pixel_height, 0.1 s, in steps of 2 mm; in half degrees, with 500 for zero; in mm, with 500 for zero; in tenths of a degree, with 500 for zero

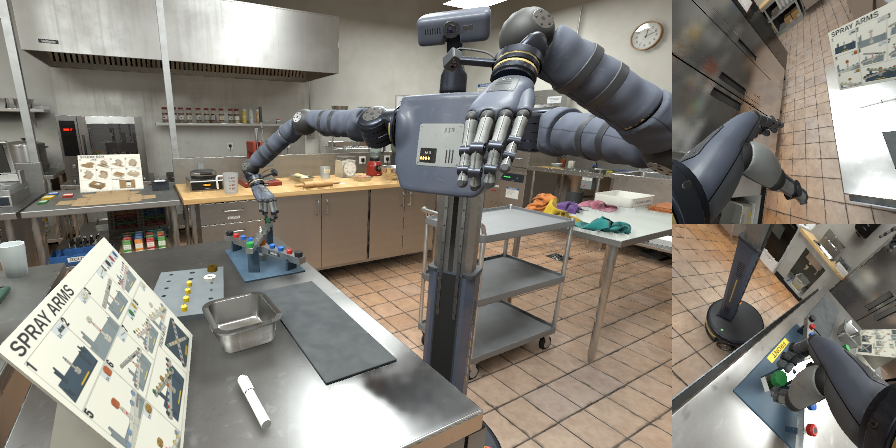R -268 361 1437, 0 100 0, 66 0 -75, 30, tips 15 24 125, 23 69 126, 6 69 126, -10 40 66, -21 39 60. L 204 65 517, 0 100 0, 60 0 80, 96, tips 15 12 123, 21 -106 124, 4 -106 125, -13 -107 122, -28 -104 102. Base. Camera 1392, 0 26 97, 100 -1 0

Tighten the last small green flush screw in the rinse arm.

R268217515500500500501t500499499i500500500m500500500l500500500 L480173664500500500500 B500500500
